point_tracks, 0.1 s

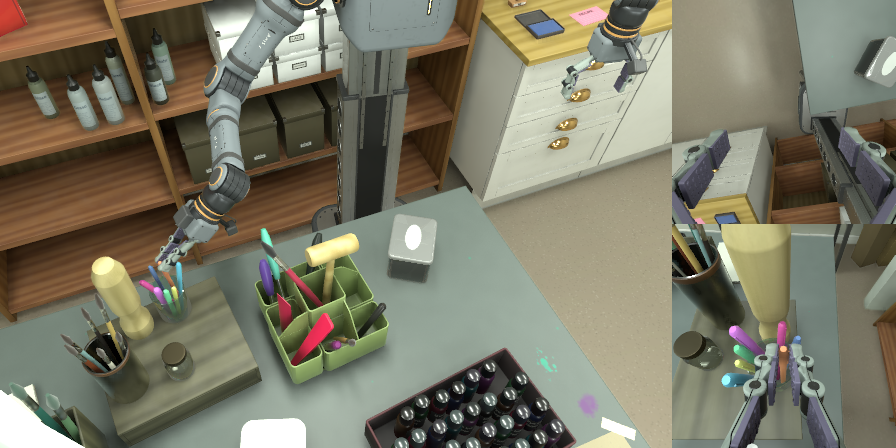R -363 78 1195, -65 70 29, -46 -67 58, 10. L 534 -273 1170, 0 61 79, -98 14 -11, 106. Camera 1240, 0 -61 -79
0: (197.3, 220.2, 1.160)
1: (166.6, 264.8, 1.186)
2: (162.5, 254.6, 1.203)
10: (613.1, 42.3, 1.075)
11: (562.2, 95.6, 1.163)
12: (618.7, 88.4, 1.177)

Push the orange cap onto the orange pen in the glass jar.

0: (205.6, 218.8, 1.173)
1: (171.2, 261.6, 1.192)
2: (167.5, 252.8, 1.207)
10: (613.1, 42.2, 1.075)
11: (562.2, 95.6, 1.163)
12: (618.6, 88.4, 1.177)
